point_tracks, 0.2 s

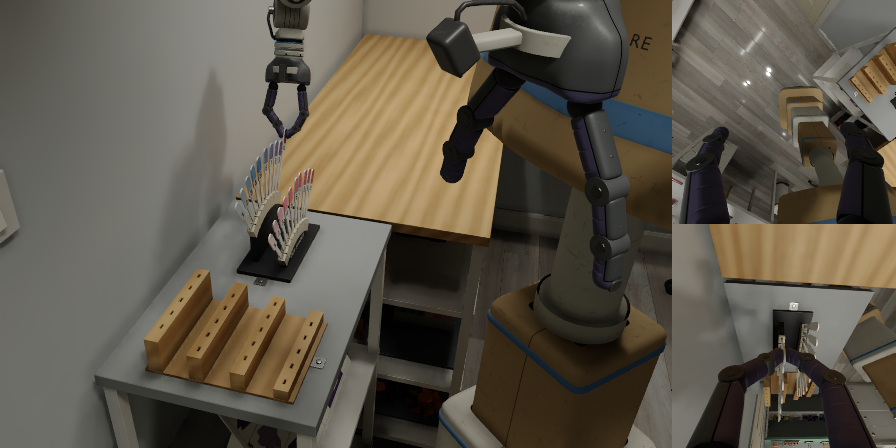R -104 -190 1347, -6 97 24, 97 12 -21, 0, tips 0 -6 145, 0 7 146. L 127 -9 447, -2 84 54, -50 -48 72, 126, tips 0 75 146, 0 -74 147. Base. Camera 770, 2 -84 -54
0: (287.2, 70.7, 1.319)
1: (279.8, 130.0, 1.350)
2: (289.1, 130.8, 1.345)
3: (0.000, -0.006, 0.145)
4: (0.000, 0.007, 0.146)
10: (555.8, 34.7, 0.381)
11: (453.4, 165.4, 0.499)
12: (606.3, 266.1, 0.394)
13: (0.000, 0.075, 0.146)
14: (0.000, -0.074, 0.147)
base: (0.000, 0.000, 0.000)

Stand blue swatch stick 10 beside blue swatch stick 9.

0: (287.1, 72.6, 1.320)
1: (279.6, 131.9, 1.350)
2: (289.1, 132.7, 1.346)
3: (0.000, 0.008, 0.138)
4: (0.000, -0.015, 0.134)
10: (557.4, 34.3, 0.381)
11: (454.3, 165.0, 0.499)
12: (607.5, 265.9, 0.394)
